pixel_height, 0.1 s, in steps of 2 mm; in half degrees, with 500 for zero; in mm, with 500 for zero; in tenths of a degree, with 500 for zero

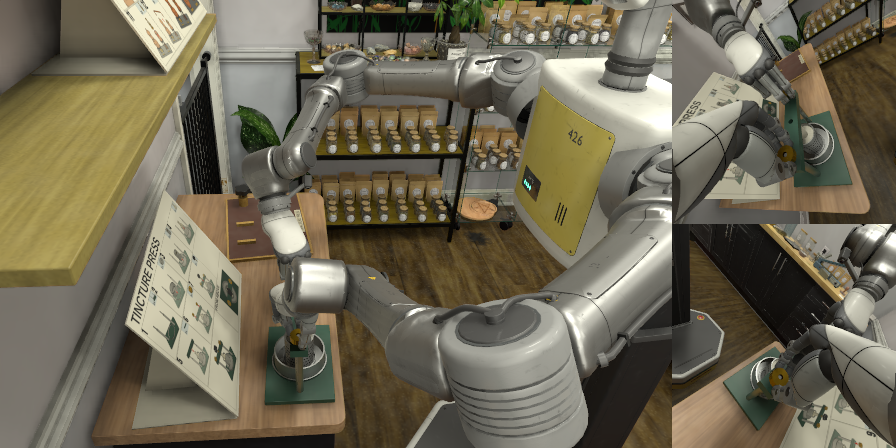R -66 672 793, 0 100 0, 42 0 -91, 21, tips 15 31 134, 26 69 136, 7 67 135, -12 46 60. L -52 673 645, 0 100 -1, 43 -1 -90, 21, tips 15 -31 134, 26 -67 136, 6 -68 135, -11 -47 60. Base. Camera 1600, 1 56 83, 100 -2 0

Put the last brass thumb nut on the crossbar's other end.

R295279463500531500485t497518495i497486495m500493497 L297334464501528500485t502482495i498511497m500510496r500500500 B500500500
